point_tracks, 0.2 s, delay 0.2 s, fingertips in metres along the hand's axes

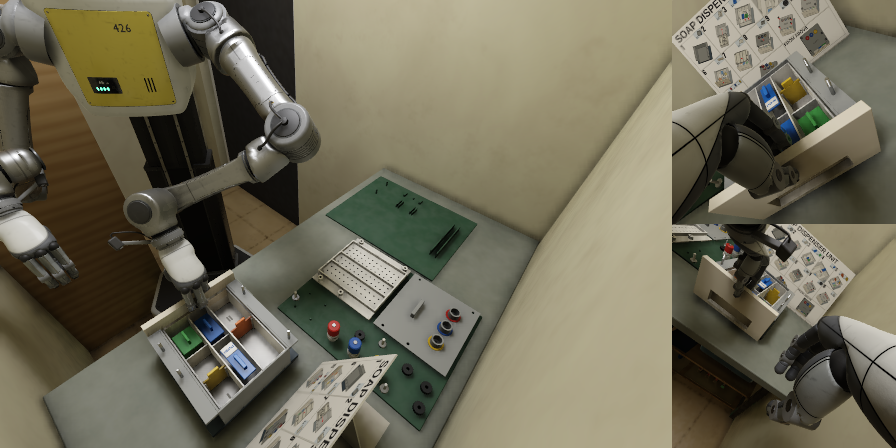R -601 103 686, 1 77 63, 79 38 -48, 33, tips 14 26 135, 25 75 135, 6 76 135, -11 76 131. L -337 180 727, -7 75 66, -73 -49 48, 10, tips 16 -36 134, 25 -62 135, 6 -62 134, -11 -46 60. Base. Camera 752, 6 -74 -67
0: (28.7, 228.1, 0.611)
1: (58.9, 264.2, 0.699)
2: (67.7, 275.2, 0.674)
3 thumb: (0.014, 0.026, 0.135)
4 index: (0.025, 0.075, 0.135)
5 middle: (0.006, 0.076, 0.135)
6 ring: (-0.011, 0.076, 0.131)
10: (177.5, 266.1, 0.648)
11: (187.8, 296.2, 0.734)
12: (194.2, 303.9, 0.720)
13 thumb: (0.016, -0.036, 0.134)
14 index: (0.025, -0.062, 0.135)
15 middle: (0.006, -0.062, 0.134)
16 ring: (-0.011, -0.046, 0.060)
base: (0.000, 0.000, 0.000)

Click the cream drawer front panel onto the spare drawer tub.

0: (28.7, 228.7, 0.610)
1: (58.9, 264.7, 0.699)
2: (67.7, 275.7, 0.673)
3 thumb: (0.015, 0.026, 0.135)
5 middle: (0.006, 0.075, 0.135)
10: (177.2, 264.7, 0.645)
11: (188.7, 296.1, 0.729)
12: (193.0, 301.3, 0.720)
13 thumb: (0.011, -0.062, 0.124)
14 index: (0.022, -0.046, 0.129)
15 middle: (0.006, -0.053, 0.130)
